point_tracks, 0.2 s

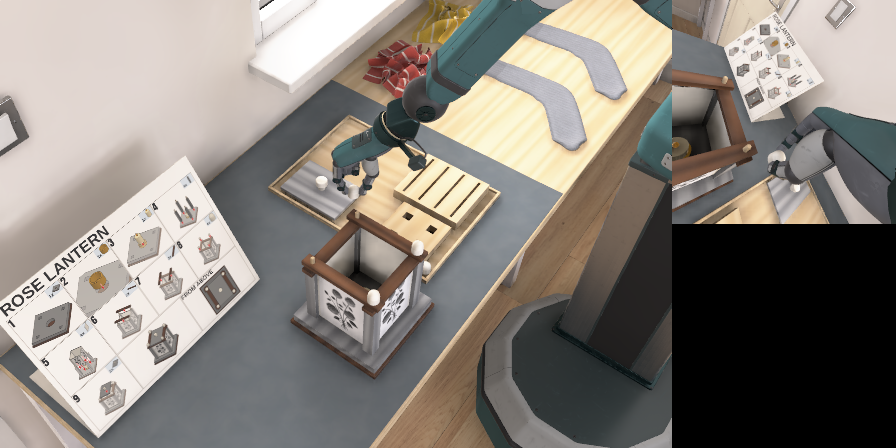R 32 -65 1321, 1 63 77, -100 -5 5, 7, tips 16 31 125, 16 61 126, 7 45 63. Base. Camera 1197, -1 -64 -77
0: (353.4, 140.2, 1.229)
1: (359.9, 187.8, 1.321)
2: (345.2, 187.1, 1.322)
3: (0.016, 0.031, 0.125)
4: (0.016, 0.061, 0.126)
5: (0.007, 0.045, 0.063)
base: (0.000, 0.000, 0.000)

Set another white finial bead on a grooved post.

0: (356.1, 149.3, 1.197)
1: (360.6, 197.1, 1.290)
2: (349.4, 197.0, 1.290)
3: (0.017, 0.043, 0.121)
4: (0.017, 0.049, 0.121)
5: (0.007, 0.045, 0.062)
